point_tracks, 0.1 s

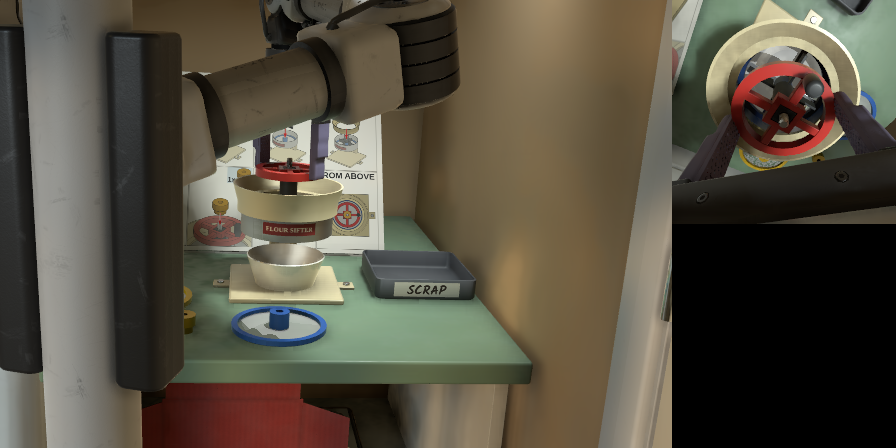R -63 -79 1068, -5 97 24, 78 19 -60, 86. Base. Camera 1221, 6 -97 -25
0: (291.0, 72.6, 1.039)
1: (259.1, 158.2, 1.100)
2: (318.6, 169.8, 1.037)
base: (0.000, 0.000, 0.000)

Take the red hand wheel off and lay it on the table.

0: (291.0, 72.7, 1.039)
1: (261.9, 158.8, 1.097)
2: (315.4, 169.3, 1.040)
